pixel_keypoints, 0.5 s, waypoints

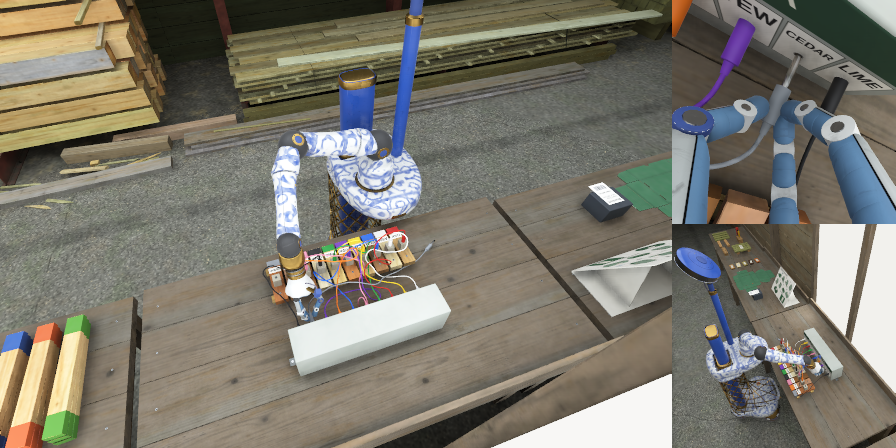R -93 292 1097, 18 91 36, -95 25 -16, 6, tips 0 -22 146, 7 1 148, -3 2 146. Base. Camera 1092, -3 -64 -77

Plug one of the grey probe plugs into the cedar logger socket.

R463589496476633498465638497t500514494i477490485m518490487 B500500500
